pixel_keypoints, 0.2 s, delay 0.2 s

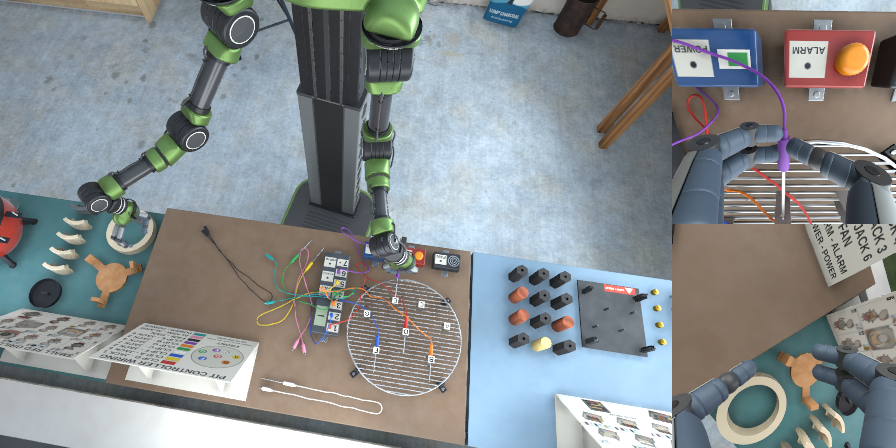R -691 51 1485, 2 76 64, -50 57 -66, 55, tips 0 -36 134, 12 36 135, -12 36 135. L 222 167 1532, 1 38 92, 97 21 -10, 4, tips 0 11 126, 12 -10 130, -12 -10 130. Base. Camera 2389, 0 -41 -91

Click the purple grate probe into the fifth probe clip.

R290480500311510502292531498t500500500i500500500m500500500 L565556497562572498558571497t500492495i500509495m500510495 B500500500
